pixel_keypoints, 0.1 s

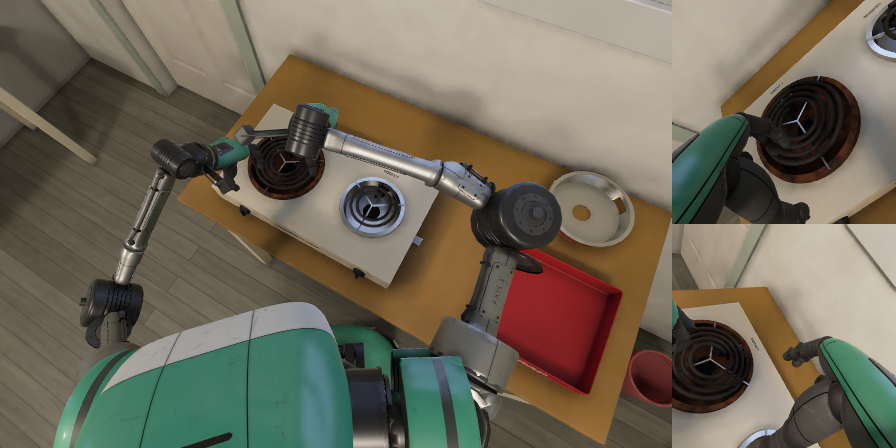R -48 -163 722, 6 34 94, -3 -94 35, 96, tips 15 -12 123, 23 106 124, 6 106 125, -10 40 66, -21 39 60. L -217 -120 848, 4 37 93, -58 77 -28, 65, tips 15 -7 124, 24 -87 126, 6 -87 125, -9 -40 66, -21 -39 60. Base. Camera 888, -6 -34 -94

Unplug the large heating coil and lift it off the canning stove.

R468325500t500500500i499500500m500500500r500500500l500500500 L416375520416434520440399517t500500500i500500500m500500500r500500500l500500500 B500500500
